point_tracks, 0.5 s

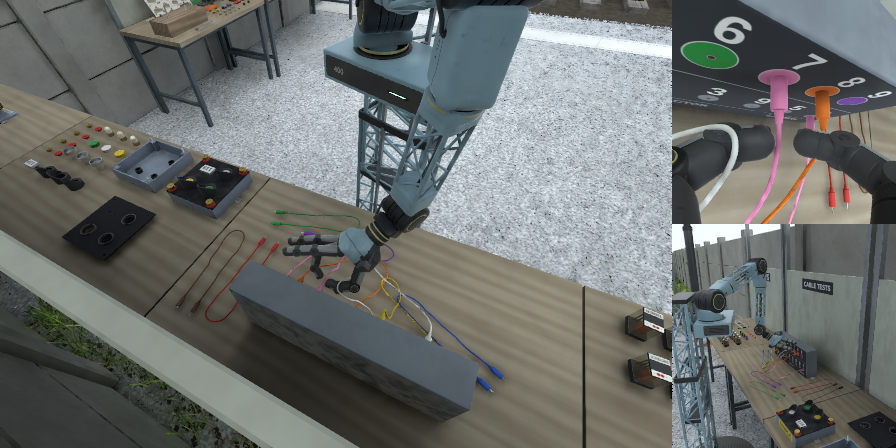R -34 146 779, -70 65 29, -71 -67 -21, 14, tips 0 -19 158, 30 124 157, 0 17 160, -30 124 157. Camera 855, -3 -62 -78
0: (355.3, 250.8, 0.744)
1: (326.3, 283.8, 0.782)
2: (317.0, 275.6, 0.775)
3: (0.000, -0.019, 0.158)
4: (0.030, 0.124, 0.157)
5: (0.000, 0.017, 0.160)
6: (-0.030, 0.124, 0.157)

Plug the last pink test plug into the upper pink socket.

0: (351.4, 217.4, 0.762)
1: (324.5, 250.6, 0.810)
2: (314.3, 237.7, 0.813)
3: (0.000, -0.025, 0.158)
4: (0.030, 0.125, 0.157)
5: (0.000, 0.022, 0.160)
